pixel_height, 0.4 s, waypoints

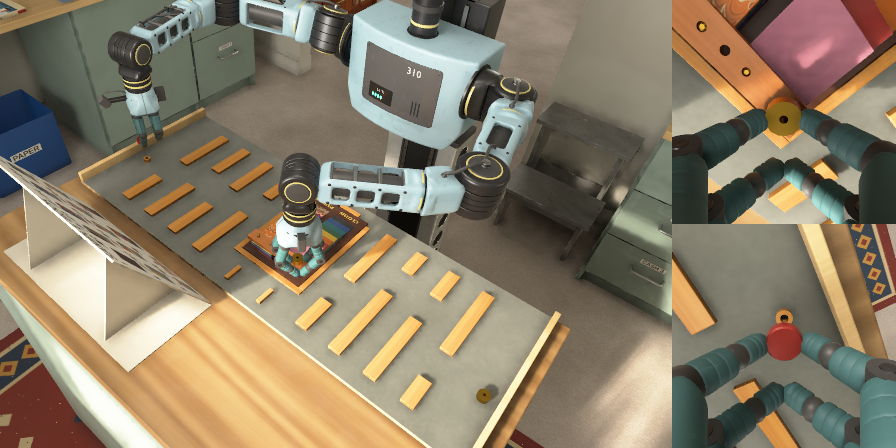R -400 781 1036, 0 100 0, -44 0 90, 18, tips 18 -17 131, 19 18 131, -19 6 127, -19 -6 127. L -23 795 666, 0 100 0, 99 0 16, 17, tips 19 16 131, 19 -17 131, -19 -6 128, -19 7 128. Base. Camera 862, 5 71 70, 100 -6 0

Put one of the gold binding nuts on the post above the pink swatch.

R149135081500500500485t500511496i500482493m500495498r500505498 L302261068499446500508t500505500i500495500m500495500r500505500 B500500500
